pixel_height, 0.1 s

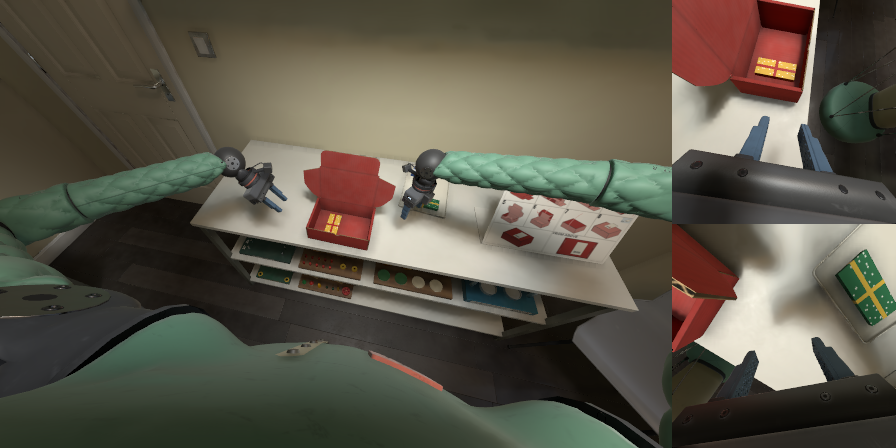R 275 638 516, 0 100 0, 77 0 64, 74. L -196 606 519, 58 81 -8, -25 9 -96, 40. Base. Head 12 54. Camera 760, 0 82 58, 100 0 0

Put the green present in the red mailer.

R418199123500478499500 L280203154 B500500500 E500499
